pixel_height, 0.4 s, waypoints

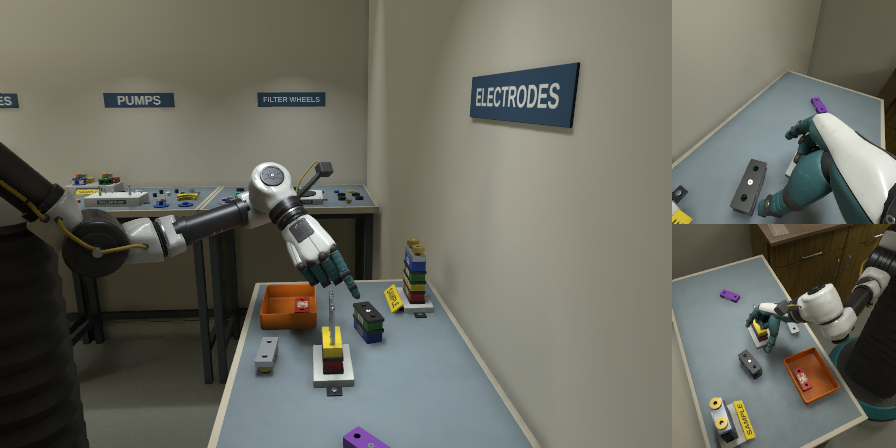R 16 310 776, 51 85 13, 25 0 -97, 61, tips 16 -5 124, 15 99 125, 6 43 74, -10 40 66, -21 39 60. Base. Camera 432, 0 26 97, 100 0 0

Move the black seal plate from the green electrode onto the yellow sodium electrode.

R357298077501494500501t500499500i500500500m500500500r500500500l501500499 B500500500
